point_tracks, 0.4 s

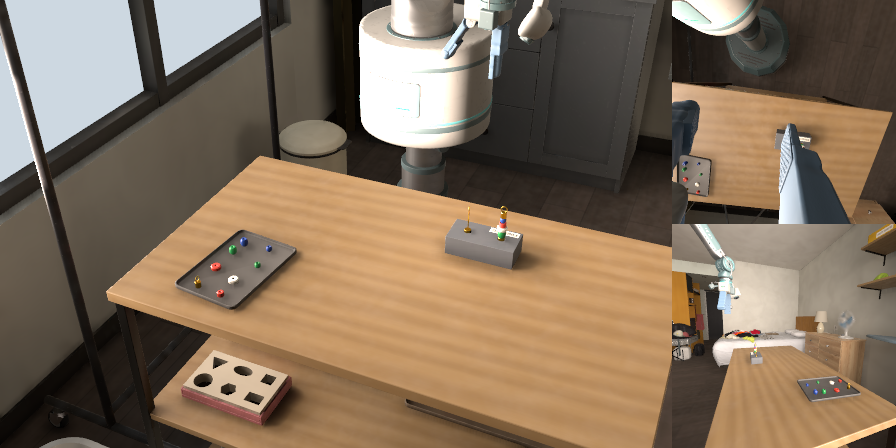R 310 -306 1628, 3 83 56, 82 30 -49, 90. Base. Camera 989, -3 -83 -56
0: (495.7, 10.7, 1.561)
1: (466.2, 63.6, 1.656)
2: (516.5, 75.3, 1.601)
base: (0.000, 0.000, 0.000)

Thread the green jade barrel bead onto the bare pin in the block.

0: (494.9, 10.9, 1.561)
1: (474.4, 65.9, 1.646)
2: (506.4, 73.3, 1.611)
